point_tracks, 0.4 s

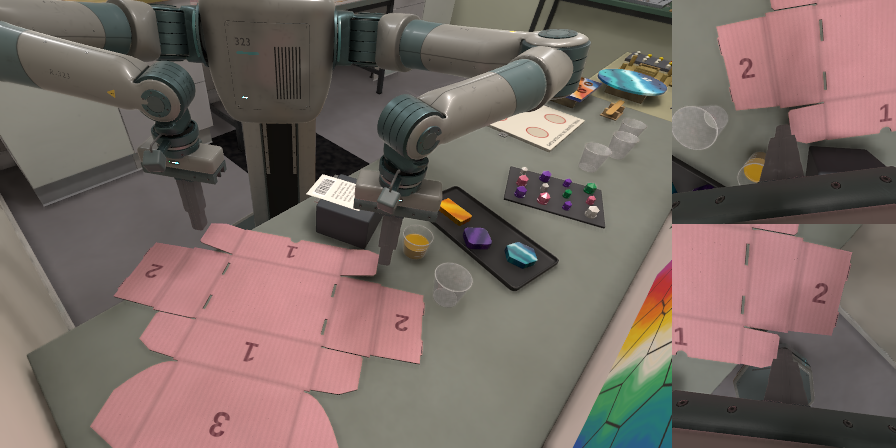R -264 -5 733, -5 73 68, -98 -18 11, 0. L 89 58 690, -4 73 68, -98 -17 12, 0. Base. Camera 550, 5 -73 -68
0: (184.7, 169.2, 0.651)
1: (203.1, 221.5, 0.732)
2: (193.3, 219.6, 0.734)
10: (394.2, 204.7, 0.608)
11: (378.8, 254.1, 0.691)
12: (389.7, 256.1, 0.689)
base: (0.000, 0.000, 0.000)

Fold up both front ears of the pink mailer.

0: (185.2, 170.1, 0.653)
1: (211.0, 223.0, 0.730)
2: (201.6, 222.2, 0.734)
10: (394.2, 205.9, 0.610)
11: (370.1, 252.6, 0.693)
12: (380.7, 255.7, 0.693)
